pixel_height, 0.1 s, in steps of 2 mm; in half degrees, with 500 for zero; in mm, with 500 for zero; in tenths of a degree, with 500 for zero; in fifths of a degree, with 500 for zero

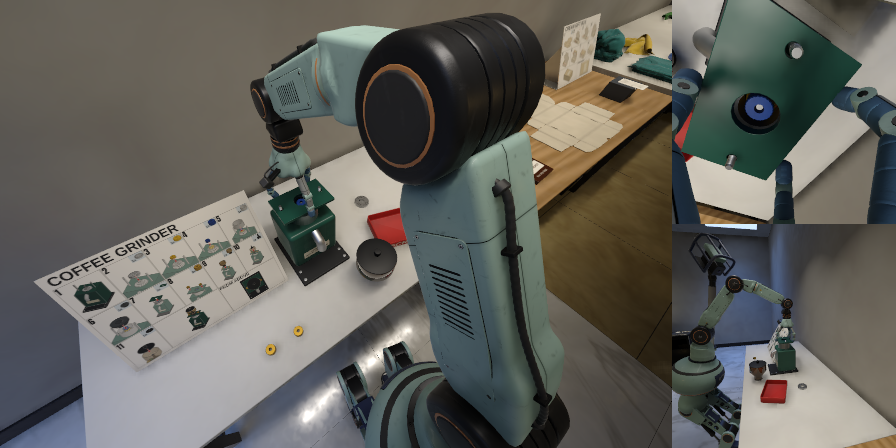R -107 472 454, 0 100 0, -58 0 82, 110, tips 0 -80 146, 45 27 147, -49 28 147. Base. Head -22 53. Camera 1452, 0 80 60, 100 0 0

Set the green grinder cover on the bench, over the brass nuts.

R295192490500500500470t500521502i487491499m515491500 B500500500
